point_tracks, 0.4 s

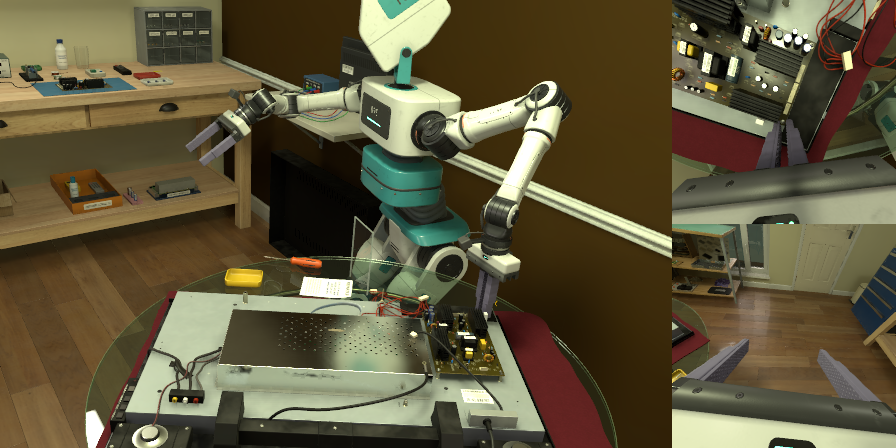R -418 -212 1887, -76 64 -13, -47 -40 79, 128. L 353 210 1504, -6 91 42, -48 -39 79, 10. Base. Camera 888, 6 -91 -42
0: (227.5, 128.1, 1.903)
1: (203.9, 160.5, 1.828)
2: (189.4, 145.4, 1.945)
10: (490.2, 266.4, 1.454)
11: (478.0, 307.1, 1.516)
12: (486.2, 313.4, 1.492)
base: (0.000, 0.000, 0.000)

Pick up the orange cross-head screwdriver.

0: (233.0, 136.4, 1.871)
1: (211.8, 170.8, 1.798)
2: (199.2, 160.8, 1.922)
10: (489.1, 251.1, 1.436)
11: (475.7, 293.3, 1.496)
12: (484.2, 299.4, 1.472)
